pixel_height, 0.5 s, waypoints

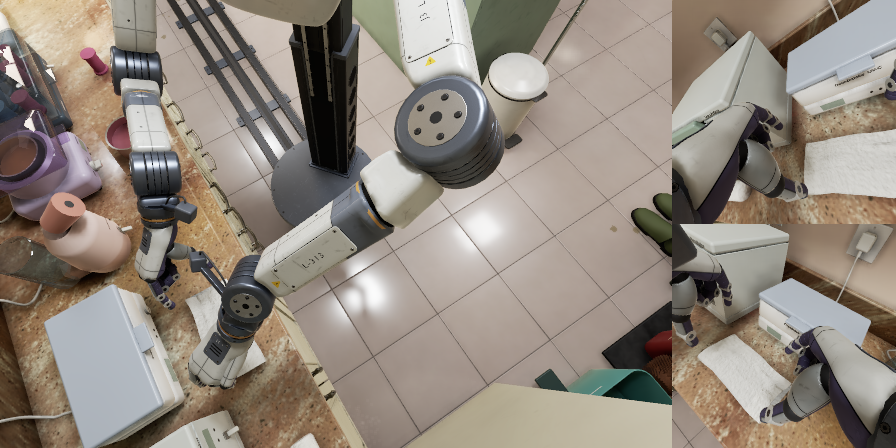R -302 697 143, 31 90 -29, -62 -4 -78, 57, tips 15 -3 124, 15 96 126, 6 44 74, -10 40 66, -22 39 59. L -221 695 9, -7 99 -9, 61 11 78, 57, tips 15 2 124, 15 -96 125, 6 -44 74, -10 -41 66, -21 -40 59. Base. Camera 817, -3 94 35, 100 3 0

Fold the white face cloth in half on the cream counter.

R204268140490500507501t500499500i500500500m500500499r500500500l500500500 L241344141498500502499t500500500i500500500m500500500r500500500l500501500 B500500500
